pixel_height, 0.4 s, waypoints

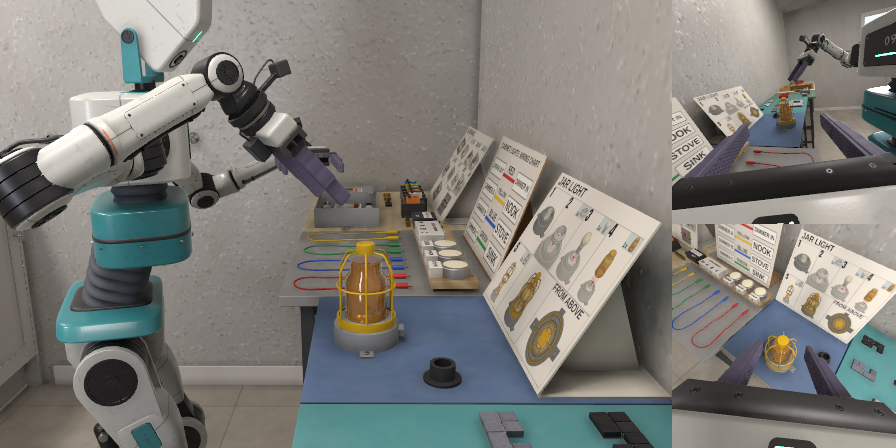R -16 195 1006, 61 73 32, 46 0 -89, 75. L -61 235 1525, 20 7 -98, -98 -1 -20, 128. Camera 475, 0 24 97, 100 2 0

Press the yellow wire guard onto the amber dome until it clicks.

done
